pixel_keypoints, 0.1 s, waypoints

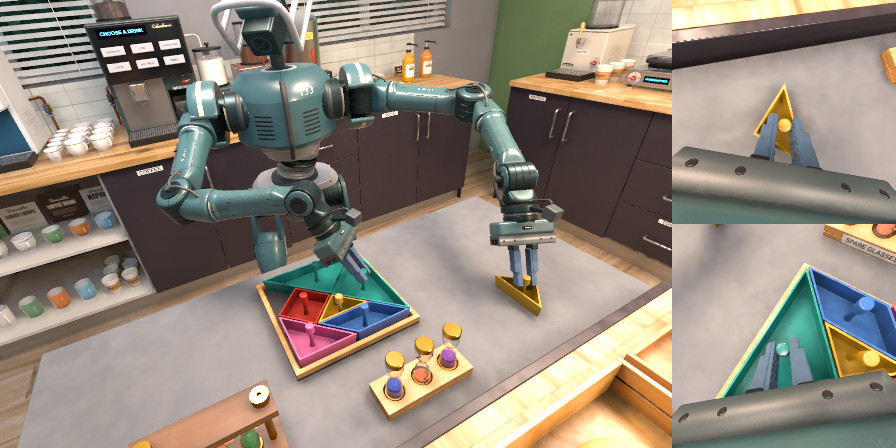R 57 107 757, 59 76 28, -33 54 -78, 15. L 386 114 713, 7 100 -1, -100 7 4, 17. Base. Camera 561, -8 -84 -54

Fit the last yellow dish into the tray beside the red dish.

R493510501529559512521586487 L682495499682582499692581500 B500500500
